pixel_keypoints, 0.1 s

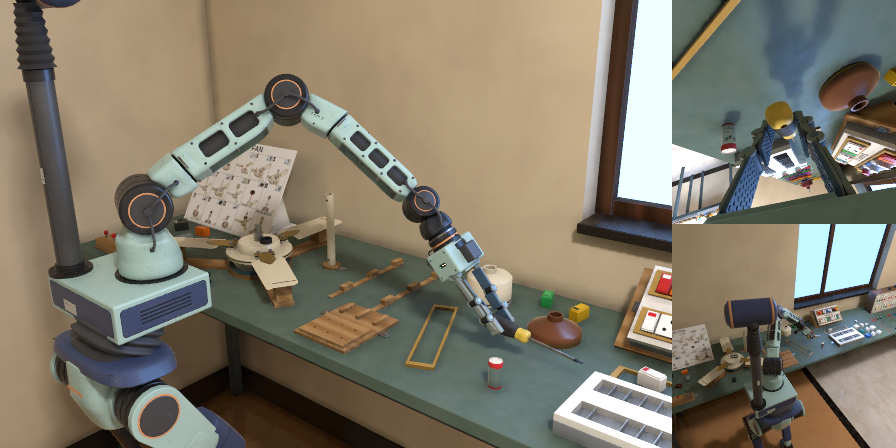R 327 193 1339, 55 83 -11, 66 -35 67, 33. Base. Camera 689, -3 -95 -31

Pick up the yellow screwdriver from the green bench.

R615555485641637506652617501
